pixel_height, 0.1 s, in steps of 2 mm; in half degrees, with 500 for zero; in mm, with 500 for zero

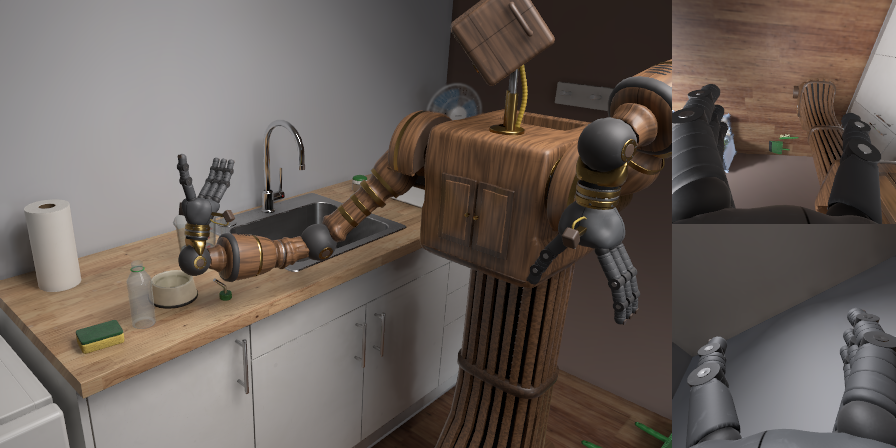R -307 392 1366, 10 -95 28, 46 29 84, 126, tips 0 -75 145, 23 74 147, 0 74 147, -23 74 147. L 386 435 826, 0 100 0, -70 0 71, 126, tips 0 76 145, 23 -74 147, 0 -74 147, -23 -74 147. Camera 1697, 1 37 93, 100 -2 0

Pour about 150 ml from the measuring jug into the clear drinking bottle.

R197172642478499480500i500500500m500500500r500500500 L578290631
